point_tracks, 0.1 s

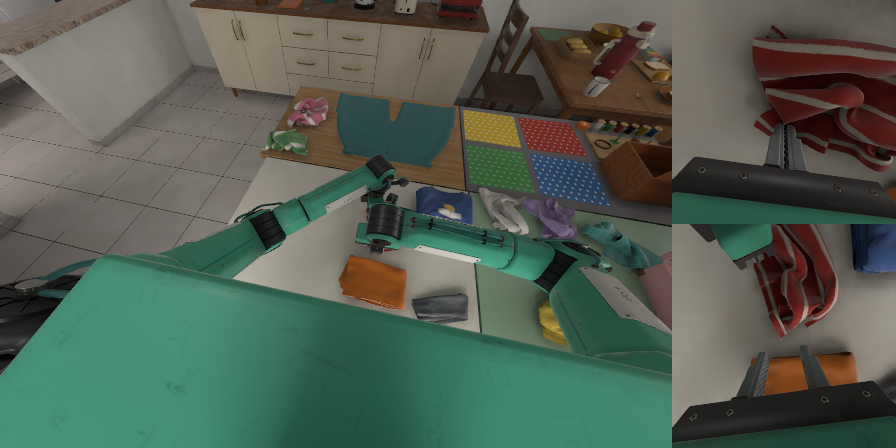R 115 60 671, 6 28 96, 98 17 -11, 41. L 128 -46 832, 0 52 85, 1 85 -52, 2. Base. Head 12 58. Camera 1500, 0 -53 -85
0: (378.2, 233.2, 0.556)
1: (363.2, 241.0, 0.674)
2: (383.5, 244.8, 0.667)
10: (374.4, 189.7, 0.729)
11: (369.8, 213.1, 0.826)
12: (369.2, 208.1, 0.838)
base: (0.000, 0.000, 0.000)
head: (0.208, 1.013)

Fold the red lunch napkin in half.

0: (378.2, 234.2, 0.551)
1: (362.9, 241.7, 0.670)
2: (383.3, 245.1, 0.663)
10: (375.6, 186.3, 0.714)
11: (370.3, 210.1, 0.811)
12: (369.8, 205.6, 0.822)
